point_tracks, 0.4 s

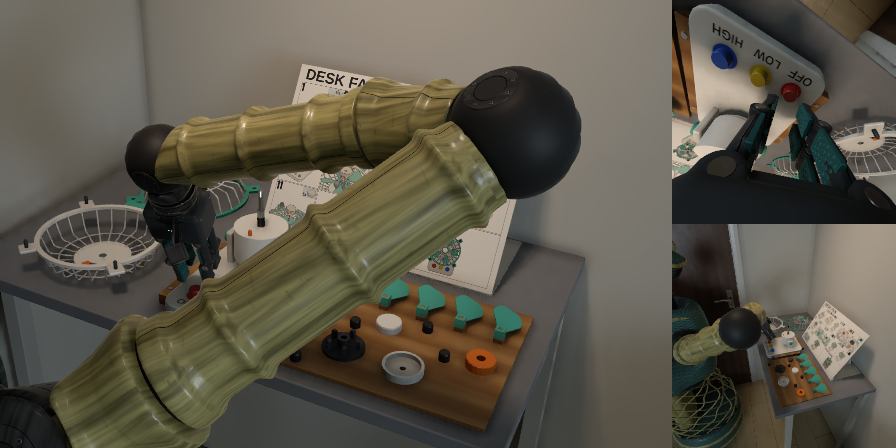R -204 58 1210, 6 60 79, -97 -13 18, 27. Camera 1543, 4 -87 -49
0: (178.8, 212.4, 1.115)
1: (211.5, 264.7, 1.206)
2: (181.4, 260.2, 1.214)

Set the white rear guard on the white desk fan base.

0: (177.6, 194.3, 1.101)
1: (210.8, 248.7, 1.192)
2: (180.3, 244.3, 1.201)
